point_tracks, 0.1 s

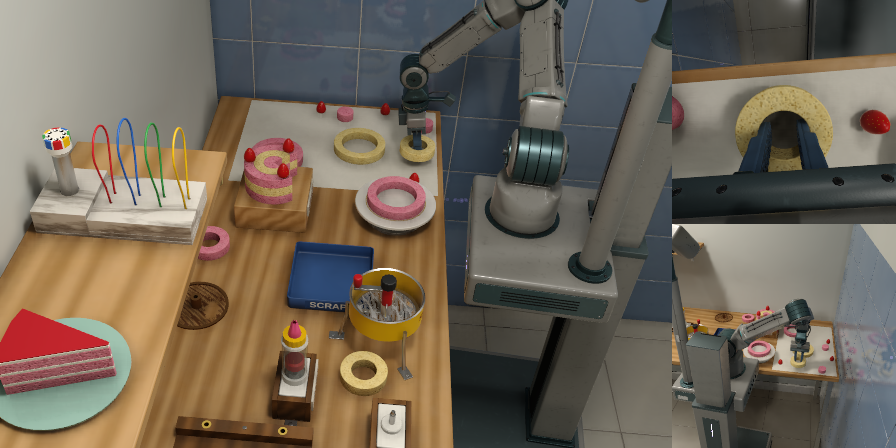R 217 -208 2078, 11 76 65, -7 65 -75, 26. Base. Camera 2095, 3 -75 -66
0: (414.8, 106.5, 2.001)
1: (416.6, 140.0, 2.095)
2: (416.8, 149.9, 2.061)
base: (0.000, 0.000, 0.000)

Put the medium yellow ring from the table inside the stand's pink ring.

0: (415.3, 94.2, 1.955)
1: (417.1, 128.9, 2.050)
2: (417.3, 139.0, 2.015)
